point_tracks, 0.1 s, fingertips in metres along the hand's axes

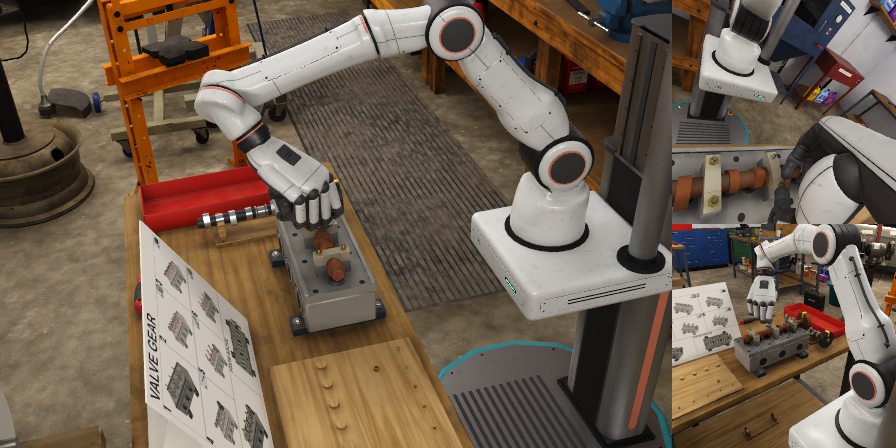R -53 7 1435, 6 82 57, 90 20 -38, 2, tips 24 49 155, 26 84 157, 8 62 105, -14 57 94, -30 56 85. Base. Camera 958, -5 -83 -56
0: (301.7, 172.2, 1.367)
1: (301.6, 225.5, 1.440)
2: (312.0, 227.9, 1.431)
3 thumb: (0.024, 0.049, 0.155)
4 index: (0.026, 0.084, 0.157)
5 middle: (0.008, 0.062, 0.105)
6 ring: (-0.014, 0.057, 0.094)
7 little: (-0.030, 0.056, 0.085)
base: (0.000, 0.000, 0.000)

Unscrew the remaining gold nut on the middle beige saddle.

0: (301.7, 171.6, 1.368)
1: (301.3, 225.2, 1.439)
2: (311.8, 227.6, 1.431)
4 index: (0.026, 0.083, 0.157)
